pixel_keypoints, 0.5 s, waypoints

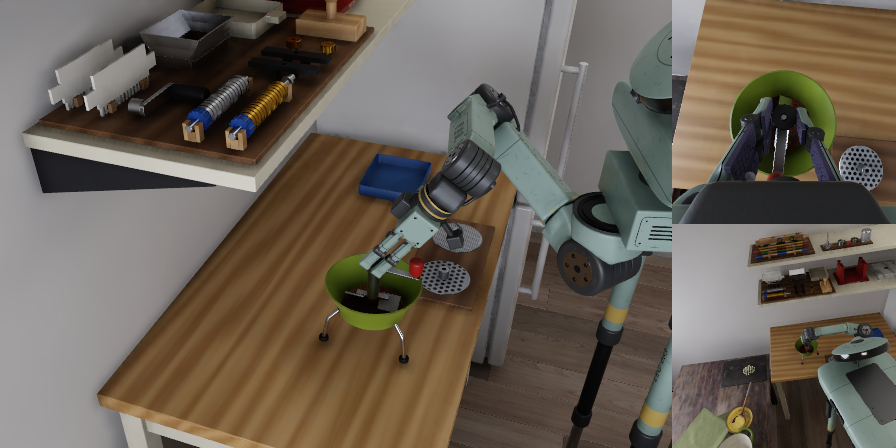R 73 58 1227, -55 59 59, 25 -56 79, 28. Base. Camera 945, 0 -82 -57

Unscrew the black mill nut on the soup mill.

R583495505536572498544538511
